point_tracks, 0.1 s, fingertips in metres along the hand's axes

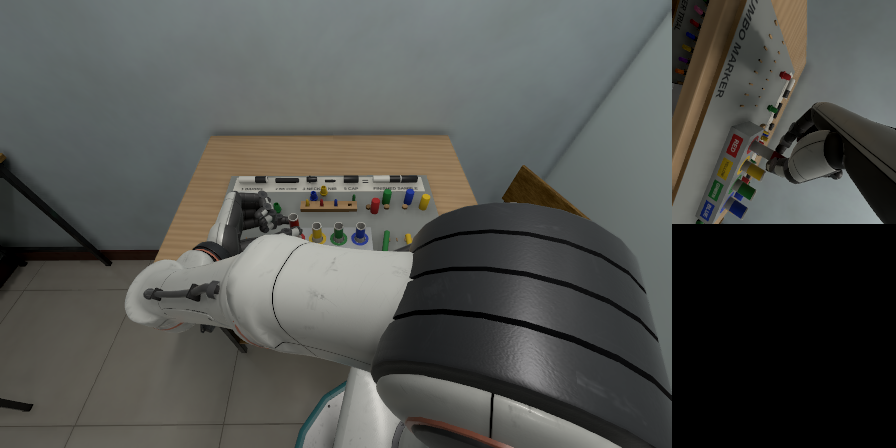R -104 -3 646, 80 -18 57, -56 -56 61, 0, tips 33 49 179, 29 85 179, 8 51 103, -13 47 96, -28 48 88. Camera 1435, 0 -63 -77
0: (233.8, 232.6, 0.577)
1: (290.0, 224.4, 0.640)
2: (285.8, 219.3, 0.652)
3 thumb: (0.033, 0.049, 0.179)
4 index: (0.029, 0.085, 0.179)
5 middle: (0.008, 0.051, 0.103)
6 ring: (-0.013, 0.047, 0.096)
7 little: (-0.028, 0.048, 0.088)

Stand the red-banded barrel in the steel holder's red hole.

0: (235.1, 234.6, 0.584)
1: (290.5, 226.4, 0.647)
2: (286.4, 221.4, 0.659)
3 thumb: (0.033, 0.058, 0.177)
4 index: (0.029, 0.076, 0.176)
6 ring: (-0.014, 0.047, 0.095)
7 little: (-0.026, 0.048, 0.088)
